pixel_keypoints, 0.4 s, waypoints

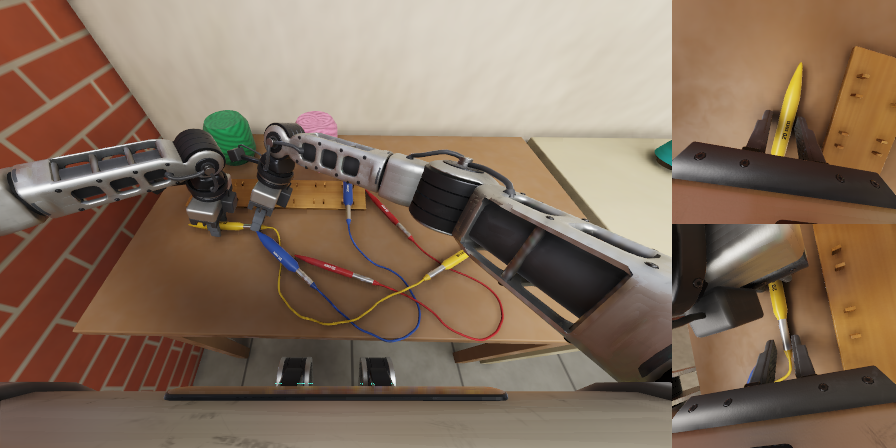R -182 -5 525, -44 70 56, 2 -62 79, 22. L -278 2 532, -27 56 78, 2 -81 59, 32. Base. Head 0 54. Camera 450, 0 -59 -81

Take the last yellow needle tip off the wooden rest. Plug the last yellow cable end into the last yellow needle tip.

R438430489420505479427483501 L372445485385482492377512483 B500500500
